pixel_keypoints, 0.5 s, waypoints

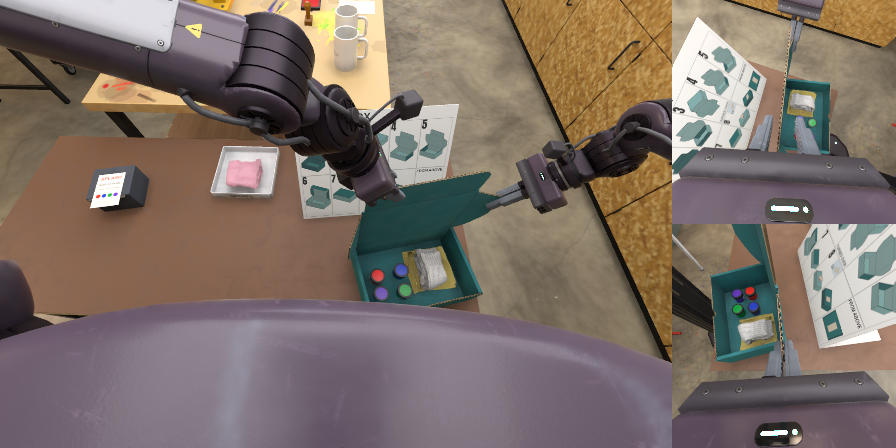R 356 -49 622, -64 36 68, -3 -89 45, 2. L 98 -66 470, 55 22 80, 24 88 -41, 32. Base. Camera 740, 0 -45 -89

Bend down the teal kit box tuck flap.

R716429498654471501652463496 L525403526562461524553428518 B500500500
